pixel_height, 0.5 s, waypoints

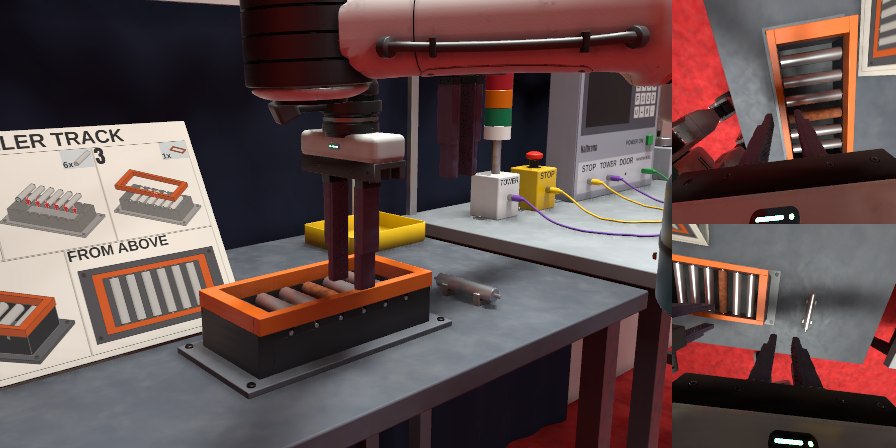R 160 123 883, 0 100 0, 77 0 64, 26. L 16 231 762, 0 100 0, -64 0 77, 36. Base. Camera 331, 0 22 98, 100 1 0

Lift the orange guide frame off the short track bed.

R457166208 L351293075500500500464 B500500500
